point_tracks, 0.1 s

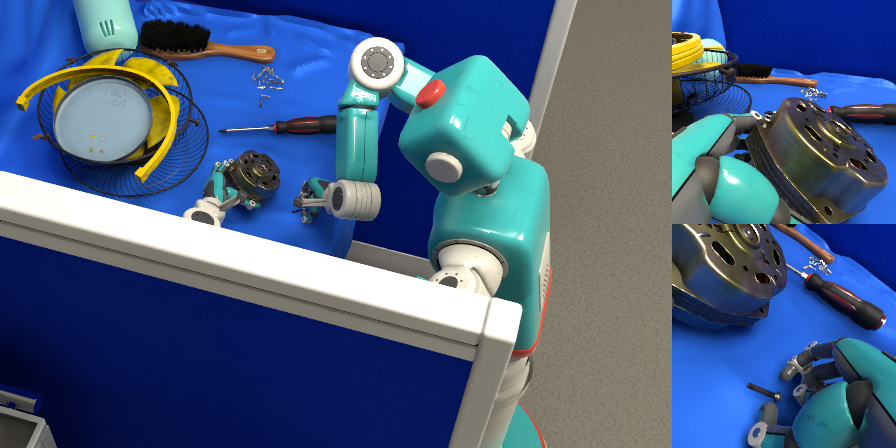R -54 -24 1809, -48 55 69, -9 -81 58, 10, tips 11 17 72, 11 45 73, 4 29 49, -7 26 43, -14 26 39. L -145 -63 1784, 67 -6 74, 49 79 -37, 63, tips 10 12 79, 14 -75 79, 3 -75 81, -9 -73 79, -19 -67 69. Camera 1457, 4 -58 -81
0: (337.0, 165.0, 1.726)
1: (302.1, 215.6, 1.800)
2: (300.8, 200.7, 1.818)
3: (0.011, 0.017, 0.072)
4: (0.011, 0.045, 0.073)
5: (0.004, 0.029, 0.049)
6: (-0.007, 0.026, 0.043)
7: (-0.014, 0.026, 0.039)
10: (186.2, 186.6, 1.695)
11: (256.0, 204.1, 1.768)
12: (231.9, 163.5, 1.799)
13: (0.010, 0.012, 0.079)
14: (0.014, -0.075, 0.079)
15: (0.003, -0.075, 0.081)
16: (-0.009, -0.073, 0.079)
17: (-0.019, -0.067, 0.069)

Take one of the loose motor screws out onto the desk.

0: (337.6, 163.2, 1.723)
1: (302.7, 214.0, 1.797)
2: (301.3, 199.1, 1.814)
3: (0.011, 0.016, 0.072)
4: (0.012, 0.045, 0.073)
5: (0.004, 0.029, 0.048)
10: (186.3, 186.6, 1.695)
11: (255.9, 203.9, 1.769)
12: (232.2, 163.9, 1.800)
13: (0.009, 0.008, 0.080)
14: (0.012, -0.070, 0.081)
15: (0.003, -0.070, 0.081)
16: (-0.007, -0.069, 0.080)
